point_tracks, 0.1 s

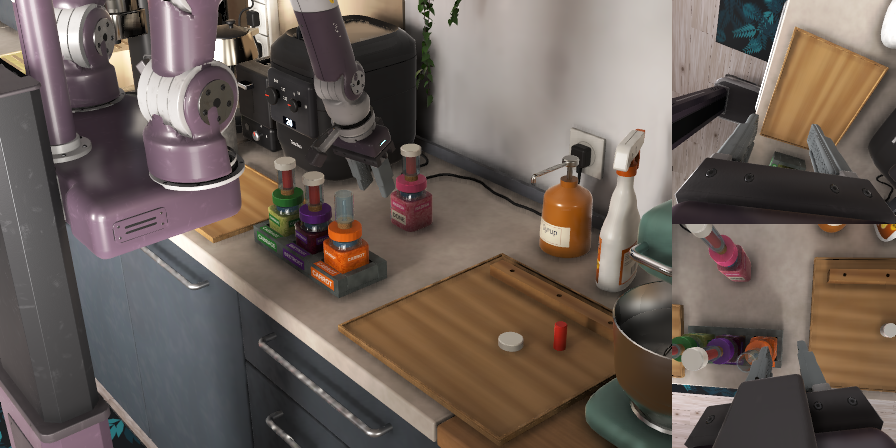R 68 -68 1677, 28 69 67, 75 28 -60, 38. L -304 -178 1986, 4 89 45, 70 -34 62, 69. Base. Camera 914, -5 -89 -46
0: (356.2, 129.4, 1.596)
1: (362.0, 178.5, 1.694)
2: (388.4, 187.1, 1.659)
10: (176.9, 77.0, 1.933)
11: (201.0, 128.1, 2.014)
12: (165.6, 140.9, 1.959)
base: (0.000, 0.000, 0.000)

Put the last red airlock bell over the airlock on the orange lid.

0: (387.0, 142.7, 1.579)
1: (393.2, 194.4, 1.671)
2: (417.2, 204.9, 1.631)
10: (177.4, 77.0, 1.933)
11: (201.5, 128.1, 2.015)
12: (166.1, 140.9, 1.959)
